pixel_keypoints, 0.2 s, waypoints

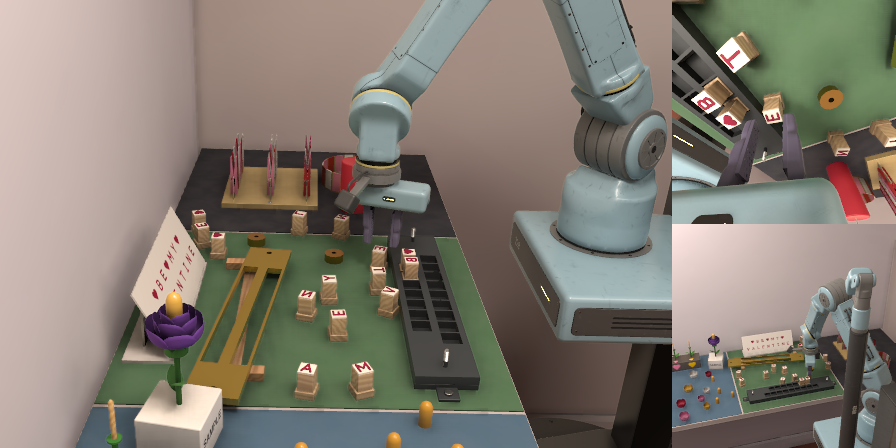R 54 16 1144, -5 91 41, -96 -15 23, 28. Camera 540, 4 -91 -41

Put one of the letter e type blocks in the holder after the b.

R540419507551534506519527506
